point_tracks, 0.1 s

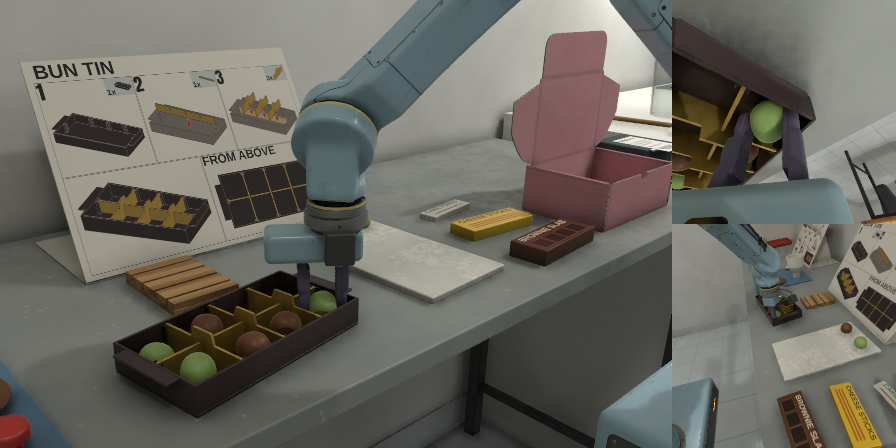R -1 85 777, -1 94 34, 99 -3 11, 29. Camera 369, 2 -94 -33
0: (335.3, 196.9, 0.737)
1: (312.6, 299.6, 0.775)
2: (355.7, 297.9, 0.780)

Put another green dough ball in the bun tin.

0: (335.5, 199.6, 0.738)
1: (310.0, 302.1, 0.776)
2: (358.2, 300.2, 0.781)
